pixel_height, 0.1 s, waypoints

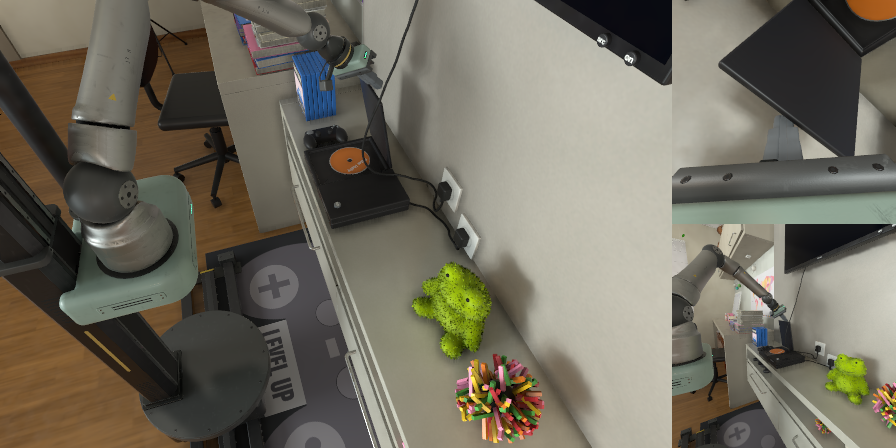R 82 585 962, 67 71 20, -68 49 54, 0. Base. Camera 854, -3 76 65, 100 4 0

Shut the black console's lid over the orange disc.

R354094249499500500501 B500500500
